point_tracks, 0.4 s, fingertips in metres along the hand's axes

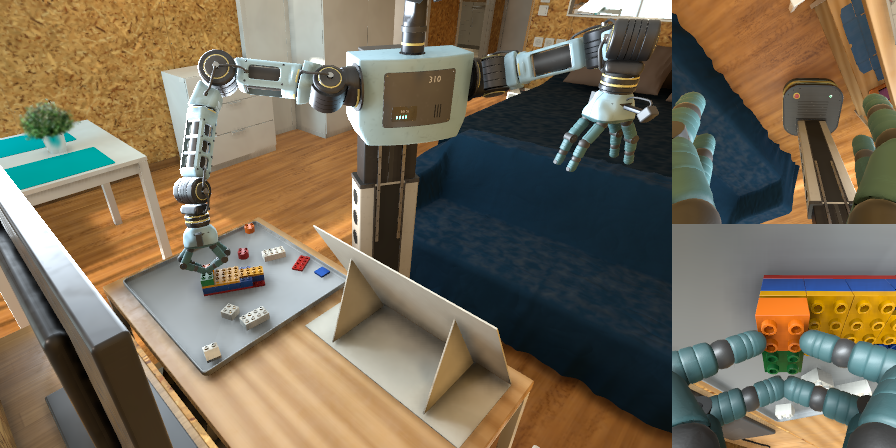R -335 130 1103, 8 96 27, 97 -14 22, 20, tips 19 -18 109, 19 17 109, -19 6 107, -19 -6 108. L 520 -133 854, 2 85 52, -97 14 -19, 112, tips 19 66 131, 19 -66 131, -19 -66 131, -19 66 131. Base. Camera 733, -2 -85 -52
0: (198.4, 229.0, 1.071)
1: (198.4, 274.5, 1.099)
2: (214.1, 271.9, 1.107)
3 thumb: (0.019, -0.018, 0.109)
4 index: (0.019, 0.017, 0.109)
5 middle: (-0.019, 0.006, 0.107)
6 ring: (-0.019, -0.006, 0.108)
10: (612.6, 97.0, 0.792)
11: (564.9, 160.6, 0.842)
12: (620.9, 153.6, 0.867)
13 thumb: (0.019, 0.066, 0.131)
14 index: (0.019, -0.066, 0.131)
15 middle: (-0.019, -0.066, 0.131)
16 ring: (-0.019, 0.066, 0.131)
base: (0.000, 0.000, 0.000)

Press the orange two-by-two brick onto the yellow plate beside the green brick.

0: (199.5, 232.6, 1.075)
1: (202.5, 277.2, 1.105)
2: (212.3, 275.6, 1.110)
3 thumb: (0.019, -0.010, 0.104)
4 index: (0.019, 0.004, 0.101)
5 middle: (-0.019, -0.003, 0.100)
6 ring: (-0.019, 0.004, 0.101)
10: (612.7, 97.2, 0.791)
11: (565.0, 160.8, 0.841)
12: (621.0, 153.8, 0.867)
